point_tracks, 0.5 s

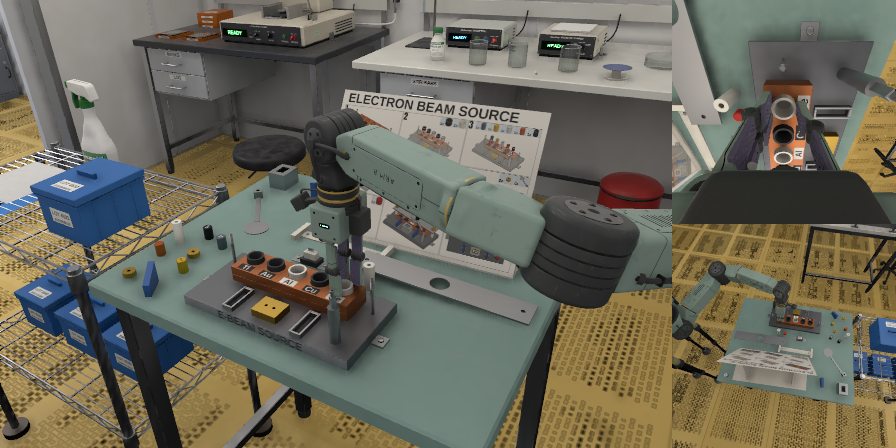R 11 90 914, 5 87 49, -54 43 -72, 30. Base. Camera 595, -5 -87 -49
0: (338.6, 213.2, 0.855)
1: (349.9, 270.5, 0.932)
2: (333.5, 285.9, 0.896)
base: (0.000, 0.000, 0.000)

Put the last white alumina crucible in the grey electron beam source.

0: (338.5, 213.8, 0.856)
1: (351.7, 269.2, 0.936)
2: (331.7, 288.2, 0.892)
